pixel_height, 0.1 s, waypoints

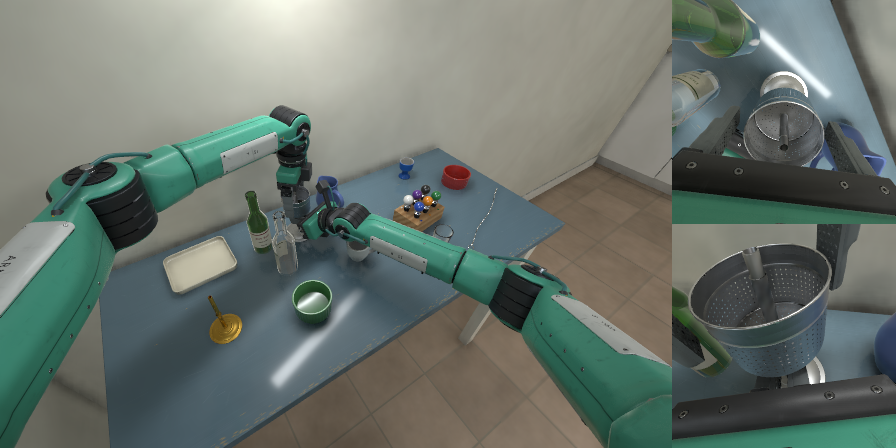R -112 581 625, -72 44 53, 59 -1 81, 7. L -108 510 620, -4 100 1, 17 -1 99, 95. Base. Camera 629, 0 69 72, 100 0 0

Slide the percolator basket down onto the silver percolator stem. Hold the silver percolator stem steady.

R295217048500500499493 L291185166500501500500 B500500500
